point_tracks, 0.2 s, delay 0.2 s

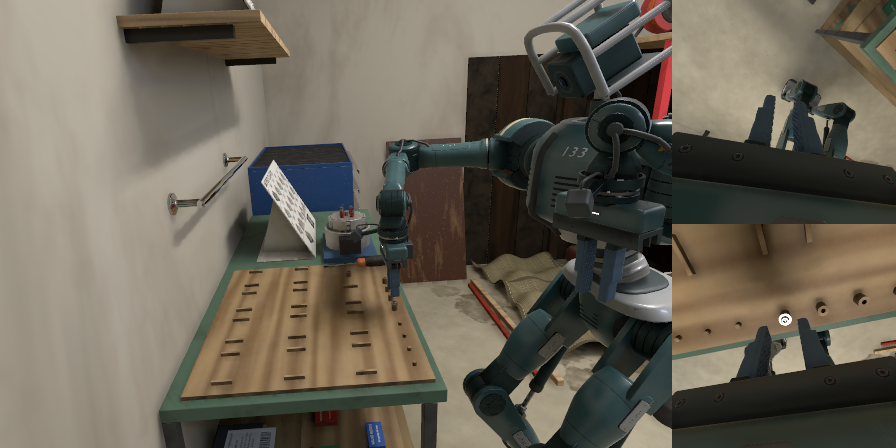R 137 152 1037, 5 95 30, -5 -30 95, 32. L 341 83 572, 6 95 30, -44 -25 86, 21. Base. Camera 536, -5 -95 -30
0: (391.8, 239.3, 1.001)
1: (394.5, 291.4, 1.012)
2: (390.7, 281.9, 1.062)
10: (606.4, 197.8, 0.535)
11: (579.8, 280.5, 0.589)
12: (609.7, 292.1, 0.554)
base: (0.000, 0.000, 0.000)

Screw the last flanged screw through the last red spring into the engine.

0: (392.2, 251.8, 1.012)
1: (394.9, 303.3, 1.023)
2: (391.2, 293.3, 1.072)
